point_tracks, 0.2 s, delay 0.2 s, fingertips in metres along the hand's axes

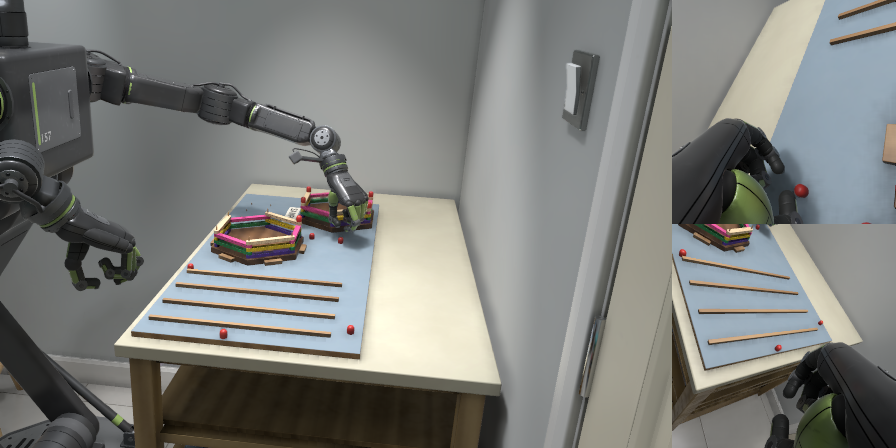R -337 96 919, -5 94 34, 83 -15 54, 8, tips 18 30 107, 18 64 108, 7 43 74, -10 40 66, -21 39 60. L 16 16 1484, -6 94 33, -62 -30 73, 9, tips 18 -30 106, 18 -64 108, 7 -44 74, -10 -40 66, -22 -39 59. Base. Camera 557, 5 -94 -34
0: (100.4, 211.1, 0.879)
1: (97.2, 290.0, 0.912)
2: (116.8, 285.9, 0.927)
3 thumb: (0.018, 0.030, 0.107)
4 index: (0.018, 0.064, 0.108)
5 middle: (0.007, 0.043, 0.074)
6 ring: (-0.010, 0.040, 0.066)
7 little: (-0.021, 0.039, 0.060)
10: (345.0, 181.3, 1.444)
11: (337.9, 227.9, 1.495)
12: (345.5, 231.6, 1.474)
13 thumb: (0.018, -0.030, 0.106)
14 index: (0.018, -0.064, 0.108)
15 middle: (0.007, -0.044, 0.074)
16 ring: (-0.010, -0.040, 0.066)
17 little: (-0.022, -0.039, 0.059)
base: (0.000, 0.000, 0.000)

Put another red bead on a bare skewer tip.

0: (100.7, 211.5, 0.879)
1: (97.4, 290.3, 0.912)
2: (117.2, 286.2, 0.927)
3 thumb: (0.018, 0.031, 0.106)
4 index: (0.017, 0.063, 0.108)
5 middle: (0.006, 0.043, 0.074)
10: (344.6, 184.4, 1.447)
11: (337.7, 230.8, 1.498)
12: (345.3, 234.5, 1.477)
13 thumb: (0.018, -0.031, 0.106)
14 index: (0.017, -0.064, 0.108)
15 middle: (0.006, -0.044, 0.074)
17 little: (-0.021, -0.039, 0.059)
